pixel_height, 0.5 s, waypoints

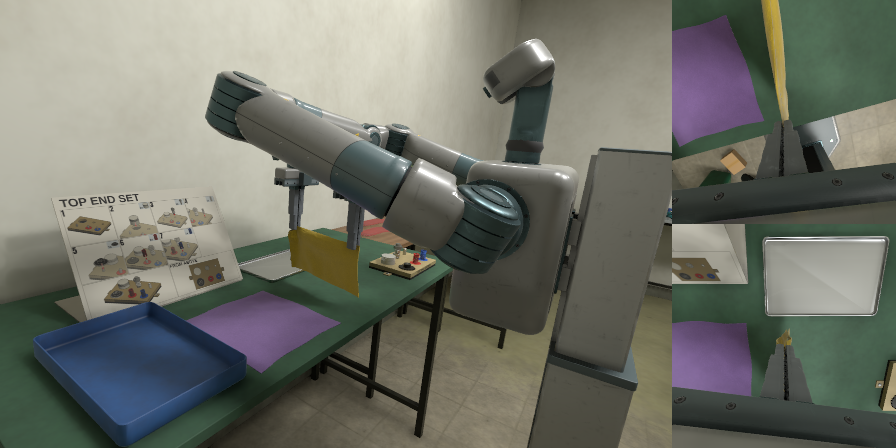R -101 265 1090, 0 100 0, 70 0 72, 2. L 65 264 929, 0 100 0, 70 0 72, 2. Base. Camera 448, 2 23 97, 100 -8 0

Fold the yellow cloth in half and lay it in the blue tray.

R294224183500500500498 L353243184500500500498 B533639545
